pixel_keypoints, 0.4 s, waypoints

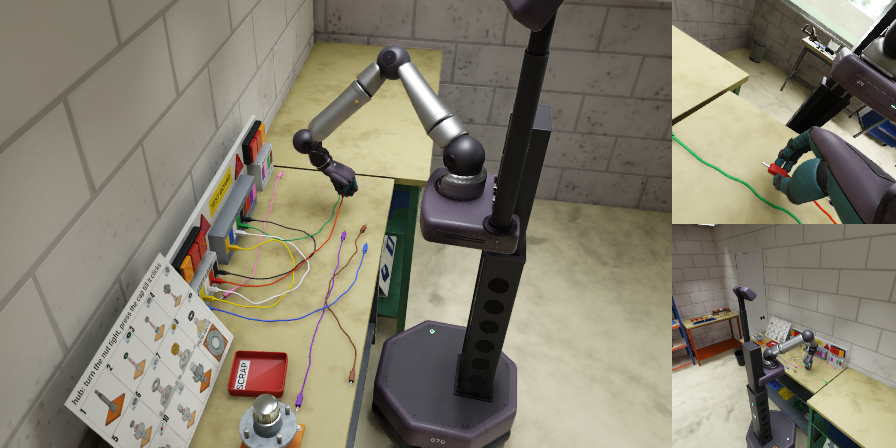R 24 -106 1981, 2 69 72, 99 11 -13, 7, tips 15 37 124, 23 59 125, 6 59 124, -10 42 56, -22 42 51. Base. Camera 2070, 0 -78 -62

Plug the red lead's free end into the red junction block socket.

R485410472479449475484447479t503522491i498488495m500490496r500501500l501499500 B500500500
